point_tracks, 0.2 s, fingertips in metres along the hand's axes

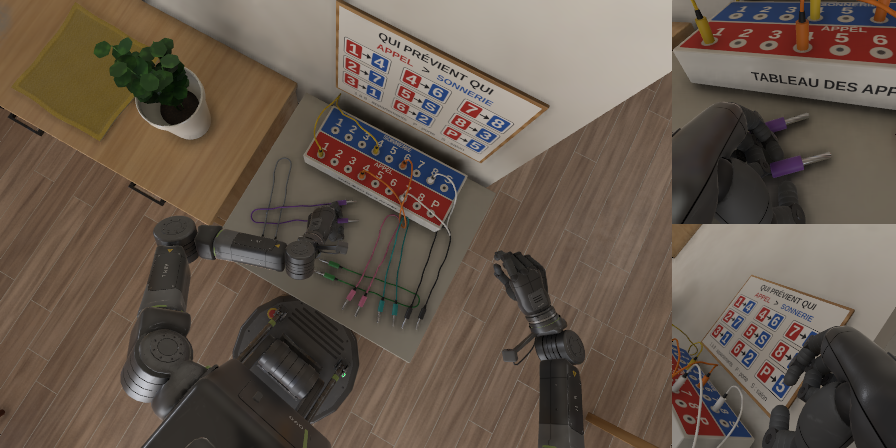R 359 78 852, -35 -62 71, -26 -66 -71, 10, tips 17 29 106, 18 65 108, 6 43 74, -10 41 66, -21 39 60. L 17 -3 1061, 50 9 86, 8 99 -15, 11, tips 17 -29 106, 17 -65 108, 6 -44 74, -10 -40 66, -21 -39 60. Base. Camera 1050, 0 -15 -99
0: (532.0, 297.7, 0.767)
1: (493.8, 261.4, 0.862)
2: (494.2, 253.4, 0.841)
3 thumb: (0.017, 0.029, 0.106)
4 index: (0.018, 0.065, 0.108)
5 middle: (0.006, 0.043, 0.074)
6 ring: (-0.010, 0.041, 0.066)
7 little: (-0.021, 0.039, 0.060)
10: (318.3, 217.6, 0.957)
11: (341.6, 227.4, 1.058)
12: (340.7, 216.6, 1.063)
13 thumb: (0.017, -0.029, 0.106)
14 index: (0.017, -0.065, 0.108)
15 middle: (0.006, -0.044, 0.074)
16 ring: (-0.010, -0.040, 0.066)
17 little: (-0.021, -0.039, 0.060)
base: (0.000, 0.000, 0.000)

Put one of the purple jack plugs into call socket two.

0: (532.0, 297.7, 0.767)
1: (493.8, 261.4, 0.863)
2: (494.2, 253.3, 0.841)
4 index: (0.017, 0.065, 0.108)
6 ring: (-0.010, 0.041, 0.065)
7 little: (-0.022, 0.039, 0.059)
10: (318.7, 223.0, 0.962)
11: (341.8, 232.3, 1.064)
12: (340.9, 221.5, 1.068)
15 middle: (0.006, -0.044, 0.075)
17 little: (-0.021, -0.039, 0.059)
